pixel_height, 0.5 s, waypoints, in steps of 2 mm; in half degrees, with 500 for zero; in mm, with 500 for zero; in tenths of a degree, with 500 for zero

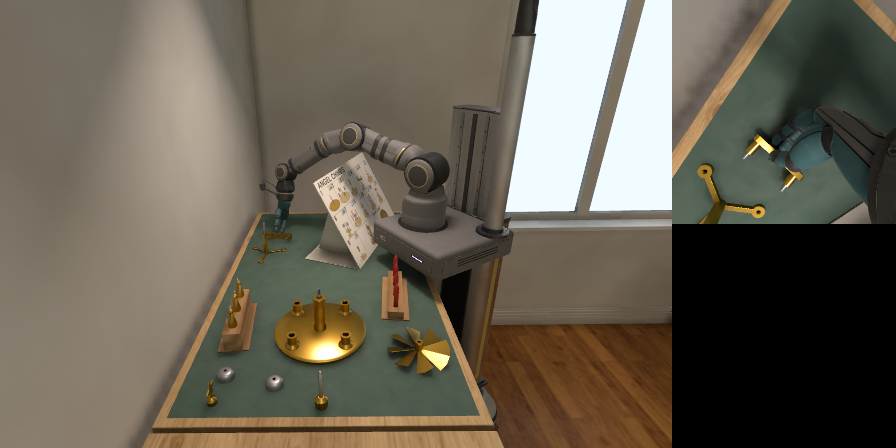R -225 590 1290, -19 61 -77, 10 79 61, 7, tips 12 29 104, 20 48 105, 5 49 105. Base. Camera 1414, -1 40 92, 100 1 0

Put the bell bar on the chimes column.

R277225419507499498516t501492500i500511500m500510500 B500500500
